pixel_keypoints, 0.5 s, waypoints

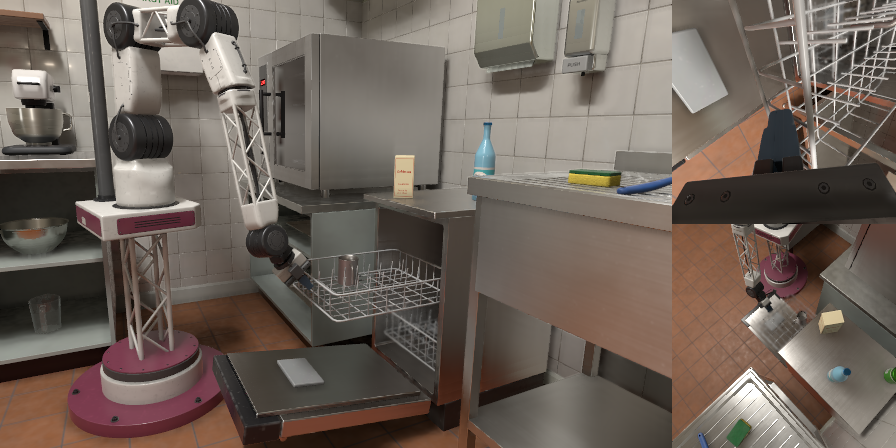R -87 180 1347, 57 70 43, 69 -69 19, 0. Camera 951, 1 -98 -20

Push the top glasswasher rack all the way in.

R492542548513581548517575547
